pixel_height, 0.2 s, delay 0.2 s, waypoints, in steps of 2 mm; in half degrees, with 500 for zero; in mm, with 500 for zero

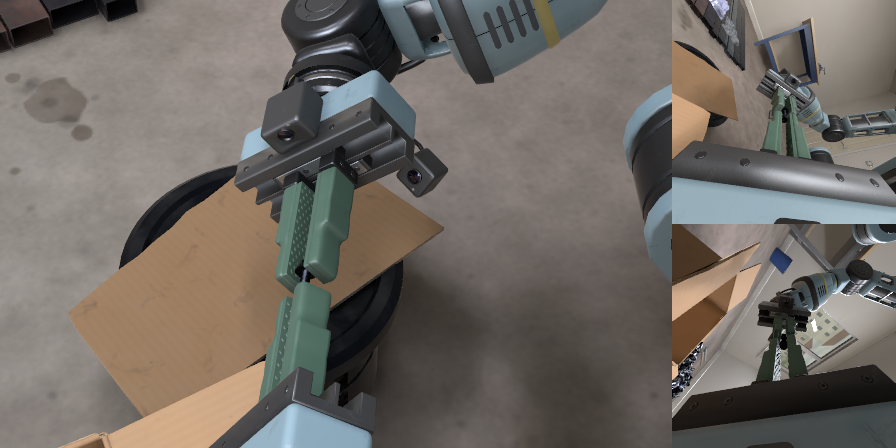R -12 522 412, -10 -1 -99, 78 -62 -7, 11. L -15 523 375, 10 0 99, 49 -87 -5, 8. Camera 889, 1 76 65, 100 -1 0

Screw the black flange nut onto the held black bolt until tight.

R307261184489498390489 L301314183500500500492
